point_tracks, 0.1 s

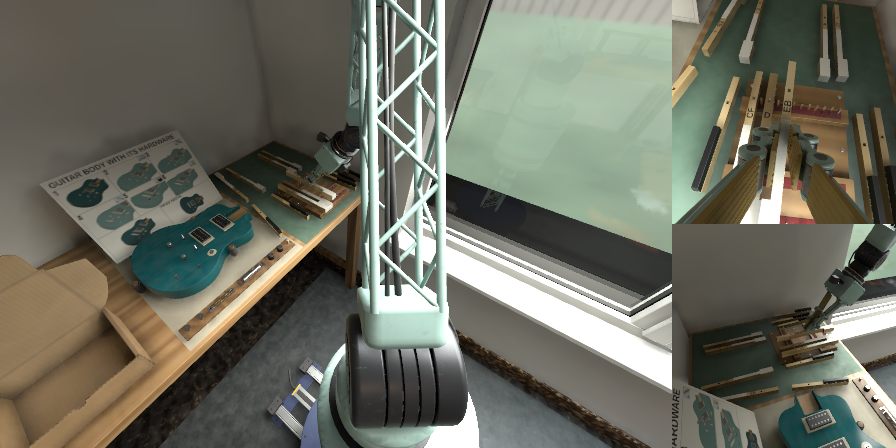R -93 -179 1051, -48 29 83, 61 -57 55, 11. Base. Camera 1577, 0 -70 -72
0: (325.0, 163.6, 0.952)
1: (308.9, 180.0, 1.043)
2: (314.1, 176.2, 1.060)
base: (0.000, 0.000, 0.000)

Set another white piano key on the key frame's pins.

0: (325.2, 164.8, 0.955)
1: (310.2, 180.5, 1.049)
2: (313.5, 178.1, 1.060)
